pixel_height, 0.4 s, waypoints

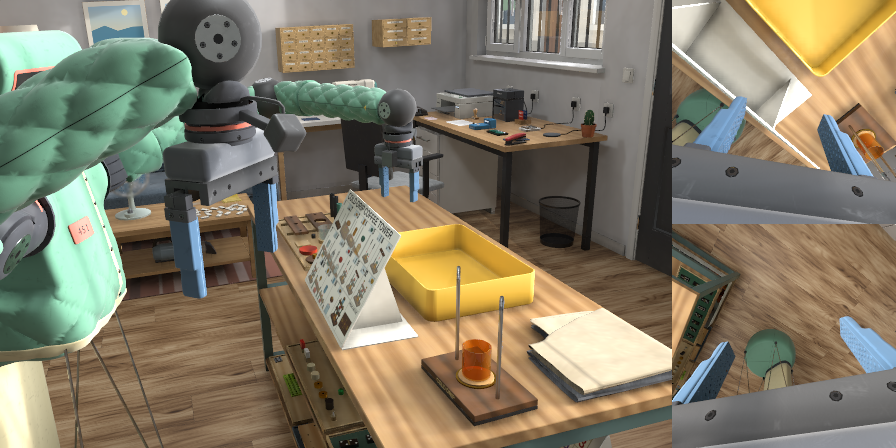R -110 223 564, 0 100 0, -45 0 -89, 110. L 134 422 1459, 1 100 0, 74 0 -67, 75. Base. Camera 742, -1 32 95, 100 5 0

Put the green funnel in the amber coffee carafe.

R233259520 L375179321500508501500 B500500500
